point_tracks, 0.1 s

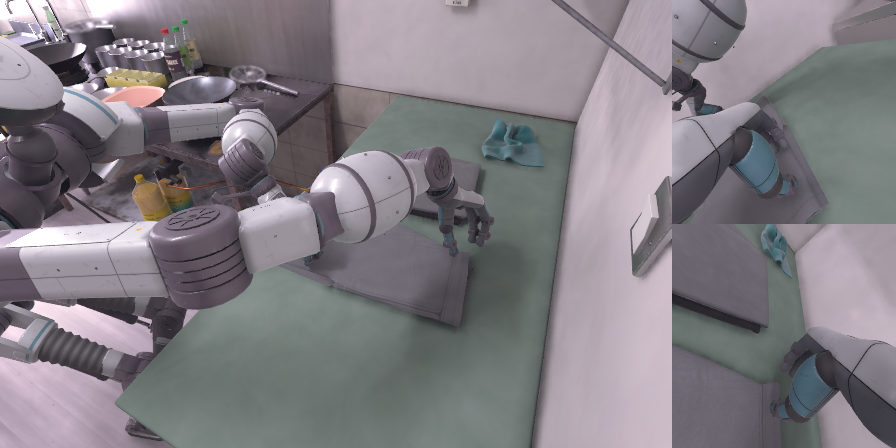R 305 44 873, 20 90 38, 84 -36 40, 50, tips 22 23 153, 30 93 155, 6 94 155. L -93 71 900, 16 78 61, -82 -24 53, 50, tips 21 -23 153, 30 -93 154, 5 -93 155. Base. Camera 697, -5 -73 -68
0: (459.7, 194.6, 0.827)
1: (452.8, 247.3, 0.859)
2: (473.7, 236.1, 0.887)
3: (0.022, 0.023, 0.153)
4: (0.030, 0.093, 0.155)
5: (0.006, 0.094, 0.155)
10: (284.9, 213.2, 0.827)
11: (286.4, 248.2, 0.918)
12: (308.0, 256.2, 0.882)
13: (0.021, -0.023, 0.153)
14: (0.030, -0.093, 0.154)
15: (0.005, -0.093, 0.155)
base: (0.000, 0.000, 0.000)

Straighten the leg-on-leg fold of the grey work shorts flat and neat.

0: (461.4, 198.6, 0.834)
1: (452.1, 250.8, 0.864)
2: (473.1, 240.9, 0.893)
3: (0.021, 0.022, 0.153)
4: (0.030, 0.094, 0.155)
10: (285.3, 215.6, 0.830)
11: (286.8, 250.2, 0.921)
12: (308.3, 258.3, 0.885)
15: (0.005, -0.092, 0.155)
